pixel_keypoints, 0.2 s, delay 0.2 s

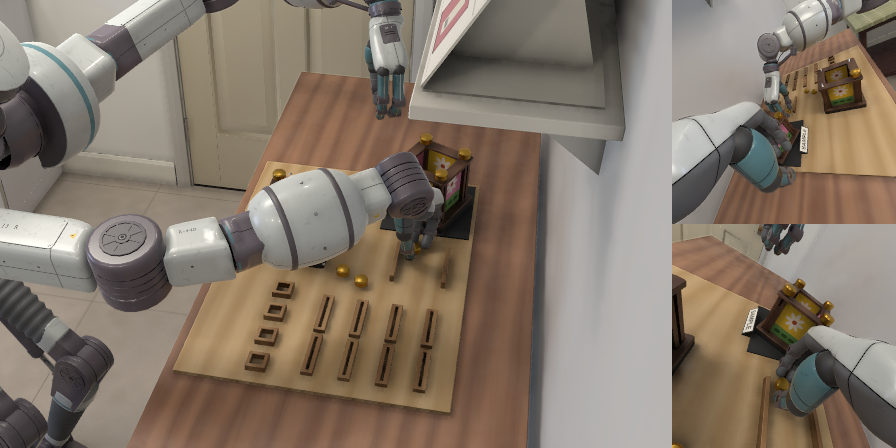R 147 37 1694, 0 77 64, 50 -56 67, 23, tips 21 35 153, 34 79 154, 9 79 154. L 93 -241 1822, -2 79 62, -28 -60 75, 29, tips 21 -33 153, 34 -83 155, 9 -83 154. Base. Camera 1114, 0 -78 -62

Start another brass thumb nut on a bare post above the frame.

R581453501576534505581525497t500505500i500495500m500495500 L548238500542311499549327501t500500500i500500500m500500500 B500500500
